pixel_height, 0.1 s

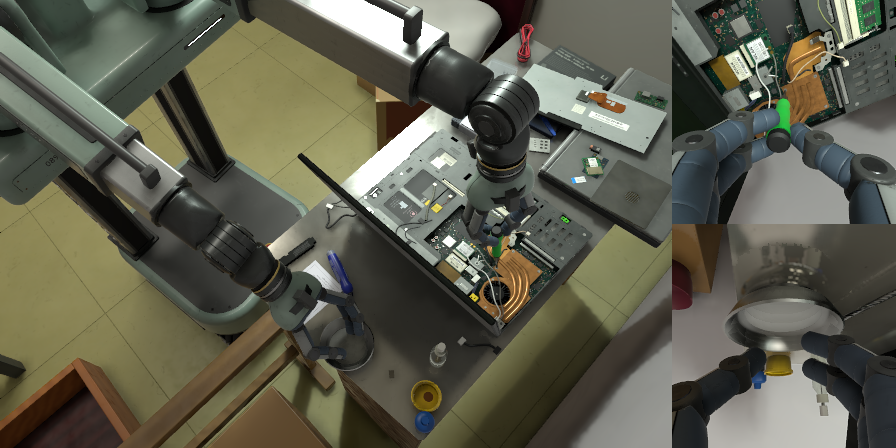R -60 784 220, 61 71 -36, 50 1 87, 26, tips 0 -22 146, 12 21 146, -12 21 147. L 182 688 354, 14 98 -12, 96 -11 27, 6, tips 0 11 145, 12 -11 146, -12 -13 146. Camera 828, -8 87 48, 100 10 0

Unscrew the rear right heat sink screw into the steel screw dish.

R344338045500500500499t500500500i500500500m500500500 L495230140510574491494t500485493i500511496m500515493
